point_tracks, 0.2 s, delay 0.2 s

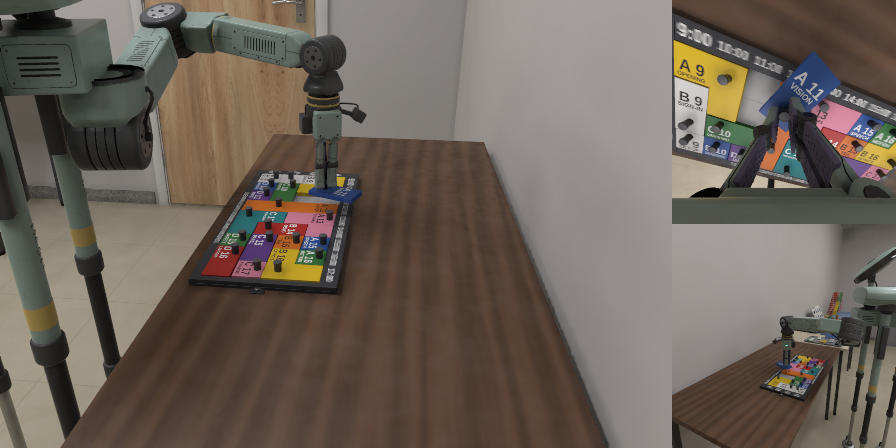R -24 -96 1176, 0 90 44, 25 43 -87, 12. Base. Camera 517, 1 -90 -44
0: (322.8, 119.7, 1.123)
1: (321.6, 173.9, 1.190)
2: (325.2, 179.3, 1.162)
base: (0.000, 0.000, 0.000)

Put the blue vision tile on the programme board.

0: (303.7, 117.2, 1.165)
1: (302.4, 170.8, 1.225)
2: (307.4, 173.6, 1.210)
